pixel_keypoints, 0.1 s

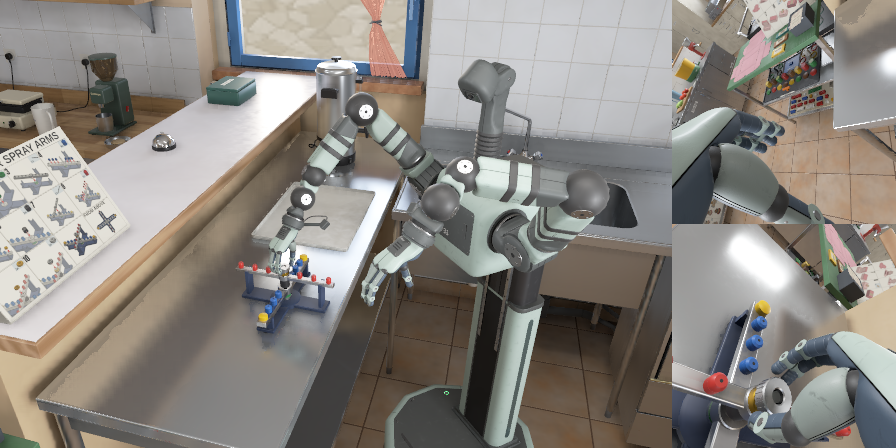R -145 121 1592, 1 87 49, -65 38 -66, 38, tips 13 15 104, 20 65 106, 5 65 105, -9 34 55. L 102 128 1106, 0 87 49, 90 -21 38, 81, tips 13 10 103, 18 -89 104, 3 -89 105, -11 -90 102. Base. Camera 1005, 0 -87 -49

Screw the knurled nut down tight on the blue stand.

R446508501451555501445569499t500500500i500500500m500500500r500500500 L553517500 B500500500
